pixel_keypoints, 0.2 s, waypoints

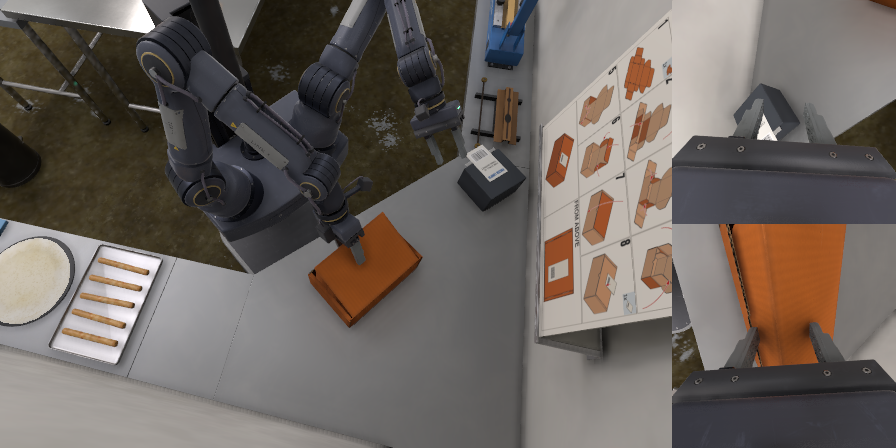R 32 60 881, 29 66 69, 58 45 -68, 63. L 281 -167 946, 45 82 36, -77 16 61, 50. Base. Camera 948, -2 -41 -91

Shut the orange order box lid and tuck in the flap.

R504491483498517498525555507 L611311528615382531640375520 B500500500
